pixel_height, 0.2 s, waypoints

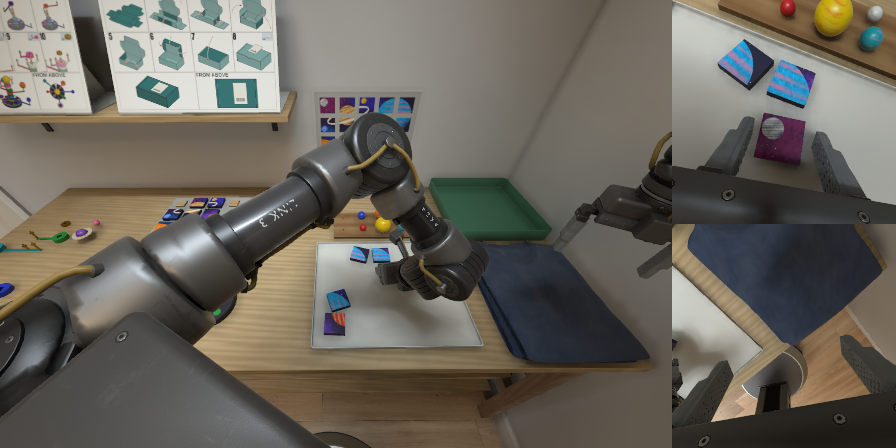R 462 337 279, 0 100 0, 88 0 -48, 110. L 151 561 419, -11 76 63, 99 0 17, 60. Base. Head 29 43. Camera 608, 0 68 73, 100 0 0

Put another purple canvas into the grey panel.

R601255271 L389269041 B500500500
